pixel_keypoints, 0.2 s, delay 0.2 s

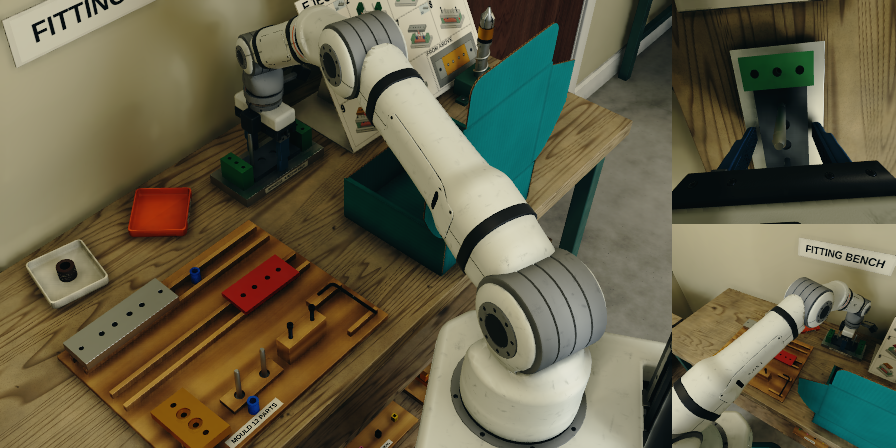R -127 -130 1598, -1 71 70, 73 48 -48, 69. Base. Camera 1913, 0 -71 -70

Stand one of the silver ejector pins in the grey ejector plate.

R427293484414359485448389485 B500500500
